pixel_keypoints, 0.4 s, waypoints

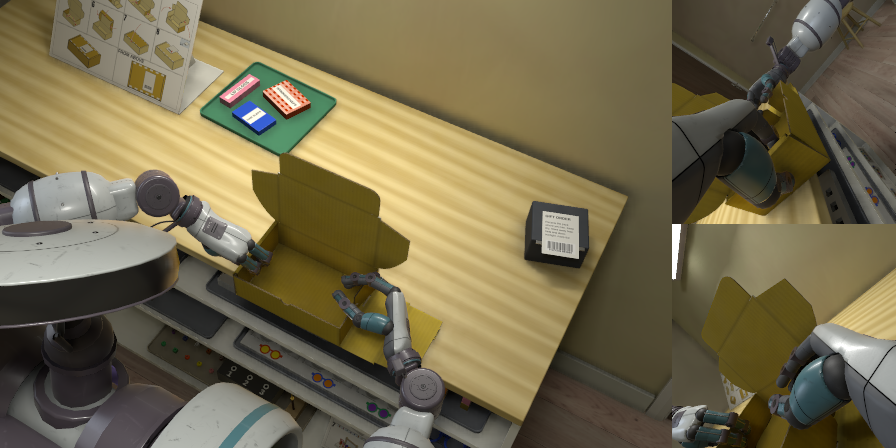R 18 134 1567, -86 -35 37, 49 -78 39, 15, tips 29 45 152, 30 79 154, 7 82 154. L -176 83 1648, 34 43 83, -85 -24 47, 4, tips 22 -45 151, 29 -69 152, 6 -71 153. Base. Camera 2206, 3 -63 -78

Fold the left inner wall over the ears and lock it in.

R561643506503618504514593506t493492501i500500500m499501500 L399533497411559501419565505t505475490i500510496m501510494 B500500500
